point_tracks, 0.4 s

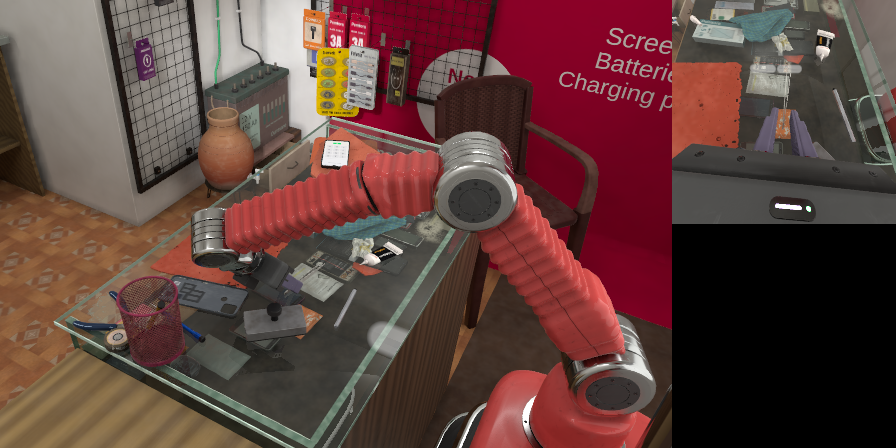R -91 117 1132, 36 35 87, 79 38 -48, 21. Camera 772, 4 -82 -58
0: (260.3, 264.7, 1.028)
1: (281.2, 277.3, 1.142)
2: (296.8, 286.3, 1.123)

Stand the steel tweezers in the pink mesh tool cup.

0: (260.4, 269.7, 1.031)
1: (282.0, 282.2, 1.144)
2: (295.8, 290.1, 1.127)
